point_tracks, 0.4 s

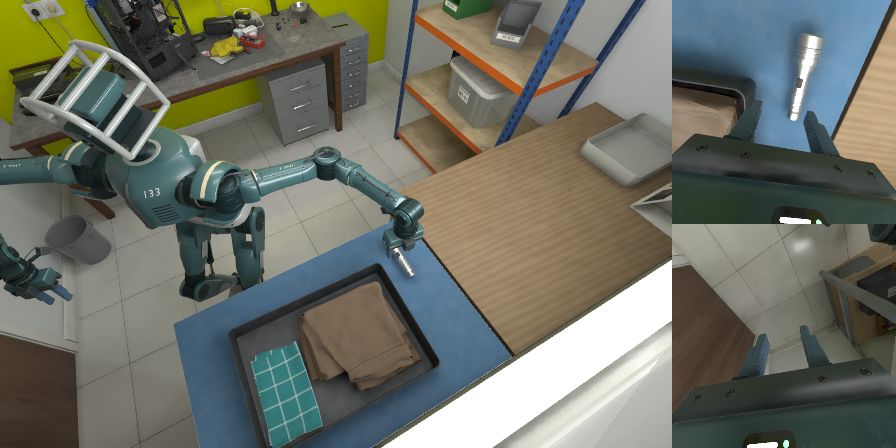R -856 230 968, 9 67 74, 98 -20 6, 44. L 202 86 1008, 3 56 83, 93 -32 18, 59. Base. Camera 1021, -4 -54 -84
0: (25.7, 276.5, 0.879)
1: (46.9, 299.7, 0.966)
2: (68.2, 295.2, 0.970)
10: (403.3, 229.5, 0.909)
11: (408.8, 245.7, 1.015)
12: (386.8, 253.9, 1.001)
base: (0.000, 0.000, 0.000)

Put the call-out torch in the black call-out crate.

10: (405.7, 229.2, 0.940)
11: (410.6, 244.0, 1.048)
12: (390.3, 253.7, 1.031)
